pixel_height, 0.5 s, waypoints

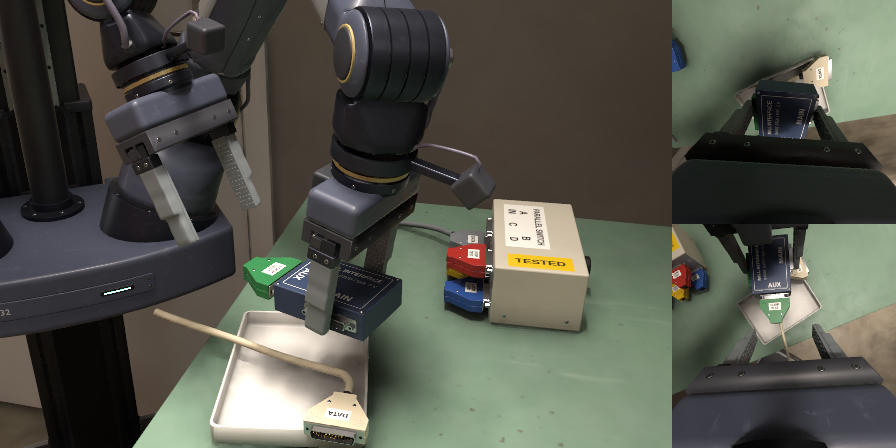R -112 285 616, 38 89 -23, -53 1 -85, 80. L 10 341 561, -14 99 9, -55 0 -84, 84. Camera 460, 0 43 90, 100 0 0

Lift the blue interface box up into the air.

R228219171496495496500 L327291122500493500490
